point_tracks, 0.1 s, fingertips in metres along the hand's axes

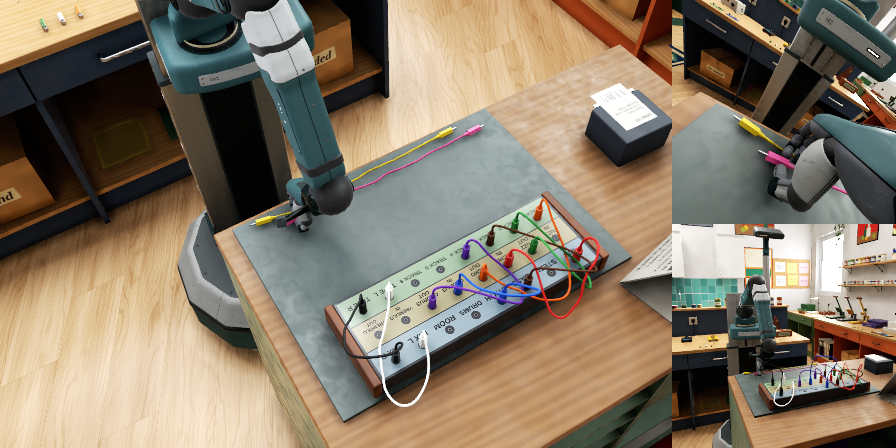R -77 -8 1418, -9 62 78, -31 -76 57, 3, tips 18 33 107, 18 60 108, 6 43 74. Base. Camera 1147, -7 -58 -81
0: (300.1, 179.3, 1.324)
1: (298.5, 223.2, 1.411)
2: (295.3, 214.5, 1.425)
3 thumb: (0.018, 0.033, 0.107)
4 index: (0.018, 0.060, 0.108)
5 middle: (0.006, 0.043, 0.074)
base: (0.000, 0.000, 0.000)

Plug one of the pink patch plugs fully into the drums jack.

0: (300.3, 179.8, 1.325)
1: (298.4, 223.2, 1.413)
2: (295.7, 215.7, 1.424)
3 thumb: (0.019, 0.042, 0.102)
4 index: (0.020, 0.049, 0.103)
5 middle: (0.006, 0.043, 0.071)
